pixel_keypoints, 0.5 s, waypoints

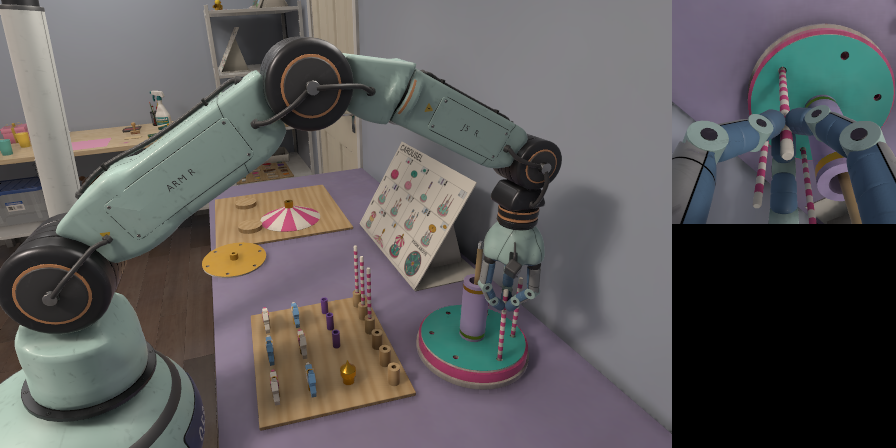R 293 133 743, 5 91 41, -62 -29 72, 2, tips 0 -8 146, 9 5 146, -8 4 146. Base. Camera 616, -5 -90 -42

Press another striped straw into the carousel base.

R677527502677626497659613509t500518489i477486483m523487483 B500500500
